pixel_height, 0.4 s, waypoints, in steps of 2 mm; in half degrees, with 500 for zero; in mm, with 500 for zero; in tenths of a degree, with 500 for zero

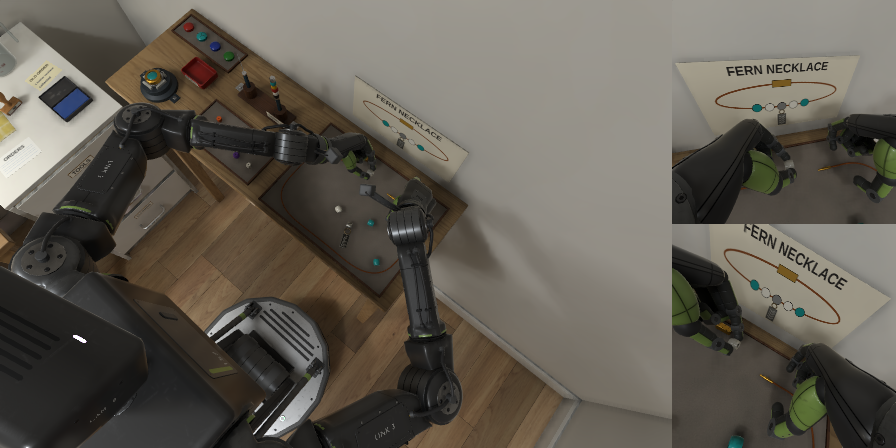R 144 869 330, -17 98 13, 59 -1 81, 31, tips 16 15 110, 15 79 112, 6 44 74, -10 40 66, -21 39 60. L 71 844 405, 51 80 -32, -58 5 -82, 4, tips 15 -32 125, 16 -58 126, 6 -44 66, -10 -42 59, -22 -41 53. Base. Camera 1795, -1 95 30, 100 1 0

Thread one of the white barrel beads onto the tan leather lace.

R398202463500500500477t501515496i502483496m500500500r500500500l500500501 L368169475500500500496t500493498i501506498m500500499r500500500l501500499 B500500500
